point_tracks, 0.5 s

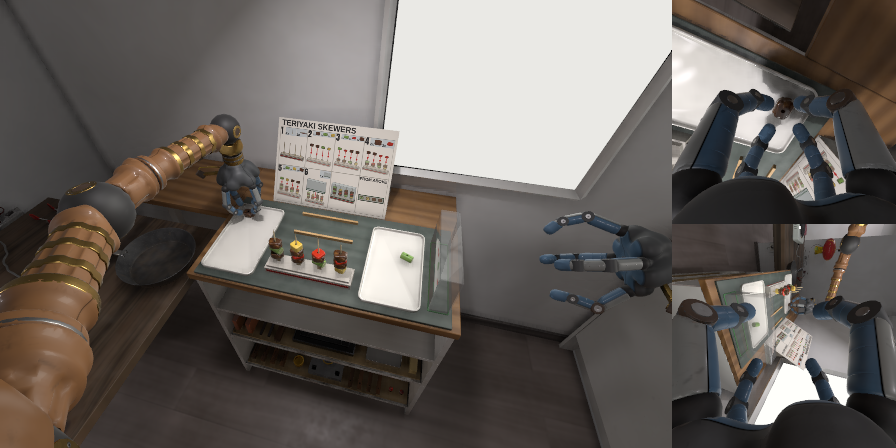R 452 78 630, -92 7 40, -5 -100 5, 112, tips 0 -66 179, 66 0 179, 0 66 178, -66 0 178. L -307 -64 1056, 0 71 71, -81 -41 41, 46, tips 0 33 178, 33 0 178, 0 -33 178, -33 0 179. Base. Head 7 45. Camera 760, 0 -71 -71
0: (631.6, 259.6, 0.582)
1: (558.5, 293.4, 0.626)
2: (552.7, 228.8, 0.633)
3: (0.000, -0.066, 0.179)
4: (0.066, 0.000, 0.179)
5: (0.000, 0.066, 0.178)
6: (-0.066, 0.000, 0.178)
10: (237.7, 176.0, 0.971)
11: (239.1, 200.9, 1.069)
12: (252.4, 208.2, 1.042)
13: (0.000, 0.033, 0.178)
14: (0.033, 0.000, 0.178)
15: (0.000, -0.033, 0.178)
16: (-0.033, 0.000, 0.179)
base: (0.000, 0.000, 0.000)
head: (0.121, 0.779)

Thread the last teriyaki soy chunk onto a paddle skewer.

0: (631.5, 259.6, 0.582)
1: (558.5, 293.4, 0.626)
2: (552.6, 228.6, 0.633)
3: (0.000, -0.065, 0.179)
4: (0.066, 0.000, 0.178)
10: (239.0, 180.7, 0.984)
11: (240.8, 204.5, 1.084)
12: (252.6, 212.8, 1.053)
13: (0.000, 0.032, 0.178)
15: (0.000, -0.032, 0.178)
